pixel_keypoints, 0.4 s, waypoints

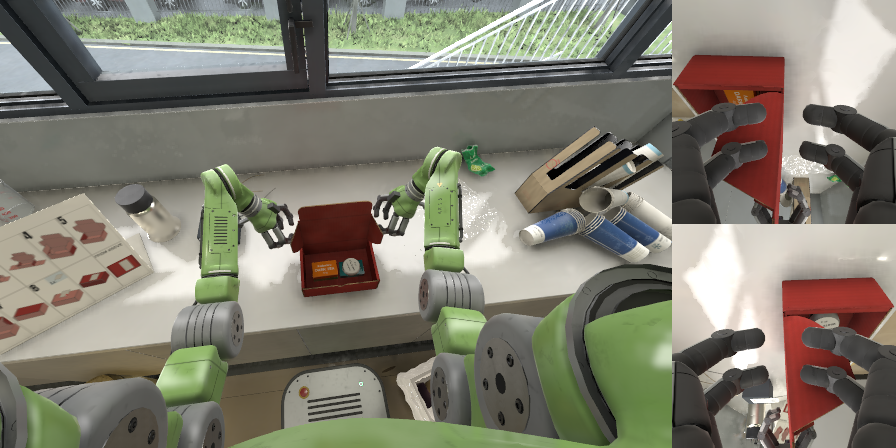R 138 -1 799, -45 54 71, 12 82 -56, 28, tips 18 -22 131, 18 22 130, -18 22 130, -18 -22 130. L -143 27 782, 45 45 77, -11 -83 55, 28, tips 18 22 130, 18 -22 131, -18 -22 131, -18 22 131. Base. Head -7 56. Camera 816, 0 -56 -83

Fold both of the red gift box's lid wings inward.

R564471498534493495537516488t500500500i500500500m500500501r500500500 L432490501461508492461524498t500500500i500500500m500500500r500500500 B500500500
